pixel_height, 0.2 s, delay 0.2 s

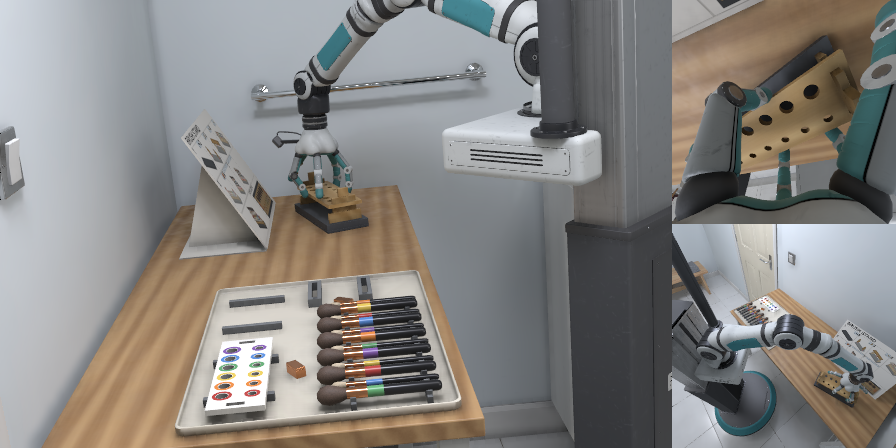R -88 504 2196, -3 100 -1, 94 3 33, 97, tips 0 -36 148, 112 -36 129, 38 54 147, -39 54 147, -110 -36 130. Base. Camera 571, -3 26 97, 100 10 0

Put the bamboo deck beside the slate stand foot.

R319192058500500500485t500520493i500500500m492484500r508484500l498500499
